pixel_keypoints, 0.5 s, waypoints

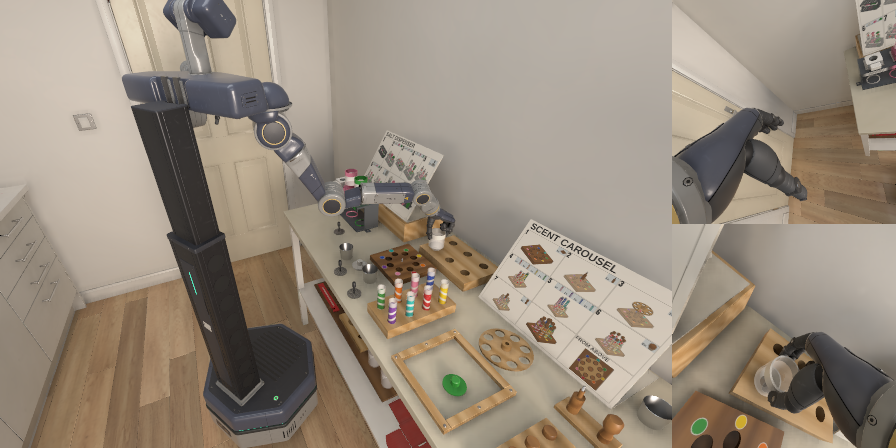R 388 39 1275, 3 86 51, 92 -23 33, 51, tips 15 13 124, 24 79 125, 6 79 125, -10 40 62, -21 39 56. L -480 -466 1481, 4 86 51, -60 43 -68, 96, tips 15 12 123, 21 -106 124, 4 -106 125, -13 -107 122, -28 -104 102. Base. Camera 803, -4 -86 -51

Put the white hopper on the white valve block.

R598443490589490490599483491t501523496i499488498m499487497r500500496l500501496 L386299500381347500402338500 B501500500
